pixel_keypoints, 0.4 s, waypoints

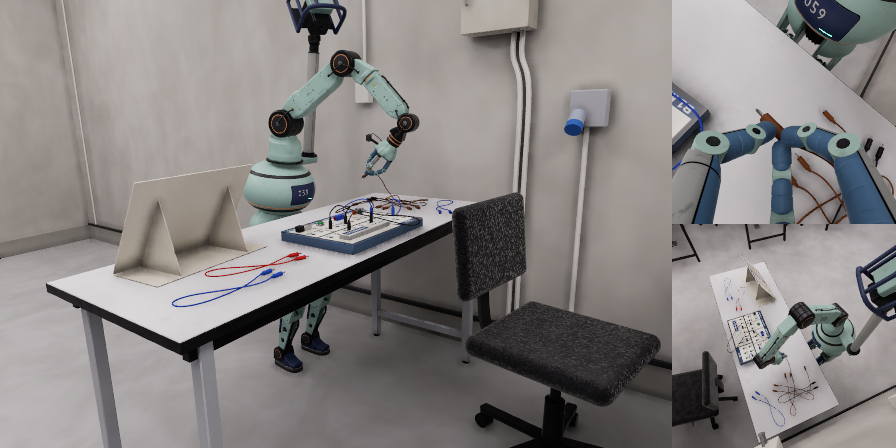R 137 -214 1978, -57 70 43, 45 -17 88, 5, tips 0 -17 147, 7 2 143, -7 2 143. Base. Camera 1174, -3 -97 -23

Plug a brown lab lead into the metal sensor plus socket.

R548391437535427458535424452i490499495m510499495 B500500500
